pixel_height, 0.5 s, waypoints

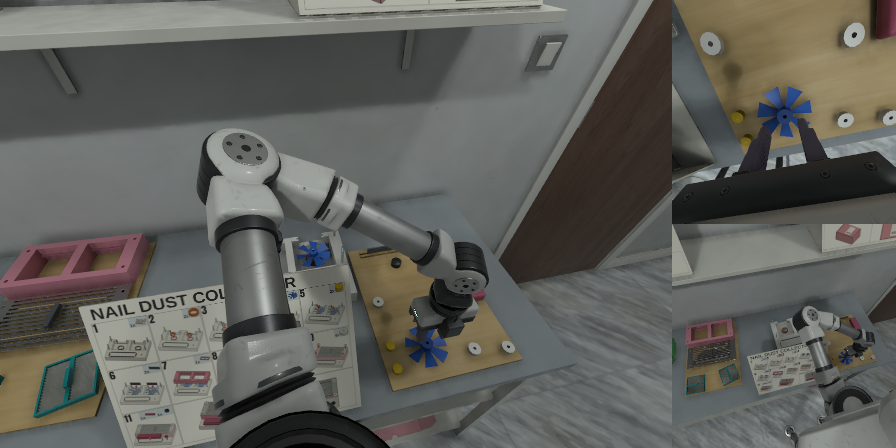R 200 600 290, 0 100 0, 98 0 21, 38. Base. Camera 672, 0 70 72, 100 0 0

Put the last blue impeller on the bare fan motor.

R427341031500500500500 B500500500
